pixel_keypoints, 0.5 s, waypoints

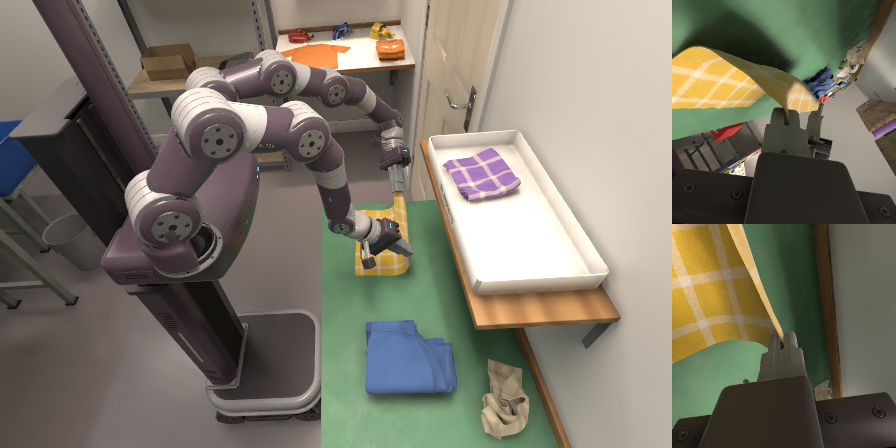R 190 69 985, 79 38 48, 61 -52 -60, 2. L 190 -109 1143, 6 98 -20, 56 -20 -81, 2. Base. Camera 1653, -7 -68 -73

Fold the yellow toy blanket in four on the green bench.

R536513500566541502573533497 L556392501561446504558447497 B500500500
